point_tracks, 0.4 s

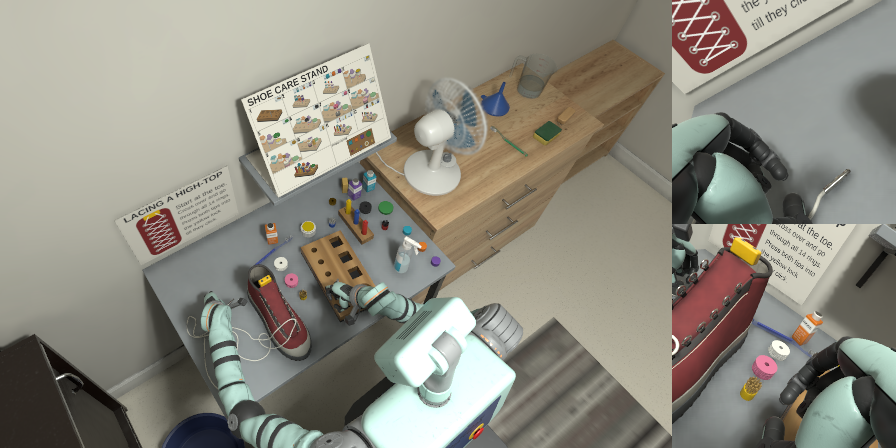R -9 230 1479, -30 59 75, -57 -74 35, 6, tips 15 26 91, 15 53 92, 5 36 62. L -355 254 1595, 18 36 92, 71 60 -37, 7, tips 15 -26 90, 15 -53 91, 5 -37 62. Base. Camera 1505, 3 -55 -83
0: (344.9, 281.6, 1.389)
1: (334.5, 305.9, 1.475)
2: (329.3, 298.8, 1.484)
3: (0.015, 0.026, 0.091)
4: (0.015, 0.053, 0.092)
5: (0.005, 0.036, 0.062)
10: (205.4, 295.4, 1.485)
11: (224.0, 307.1, 1.590)
12: (218.6, 301.5, 1.600)
13: (0.015, -0.026, 0.090)
14: (0.015, -0.053, 0.091)
15: (0.005, -0.037, 0.062)
base: (0.000, 0.000, 0.000)

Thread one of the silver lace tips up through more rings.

0: (344.9, 281.5, 1.389)
1: (334.4, 305.9, 1.475)
2: (329.3, 298.7, 1.484)
4: (0.015, 0.052, 0.091)
10: (211.1, 292.4, 1.507)
11: (229.1, 304.2, 1.612)
12: (224.1, 298.5, 1.622)
